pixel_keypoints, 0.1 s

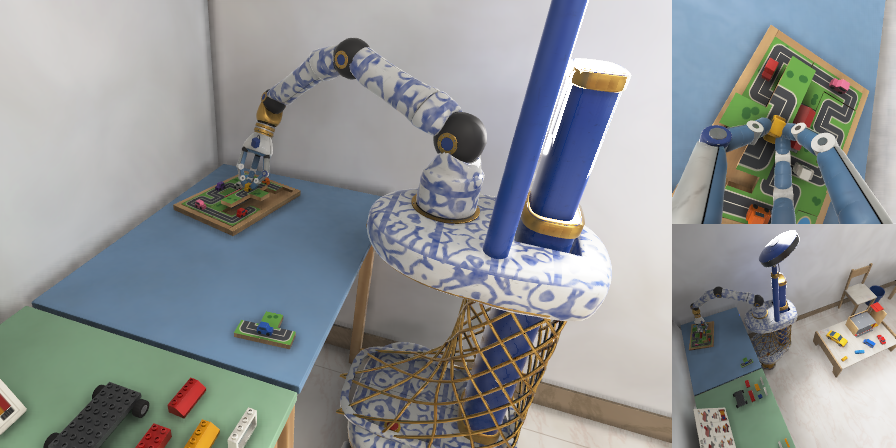R -264 -123 1380, -32 94 6, -84 -31 44, 7, tips 0 -24 146, 5 1 147, -5 1 147. Base. Camera 1436, 7 -86 -51

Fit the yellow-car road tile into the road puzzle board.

R423380500416441499407435502t500518492i475487481m524488482 B500500500
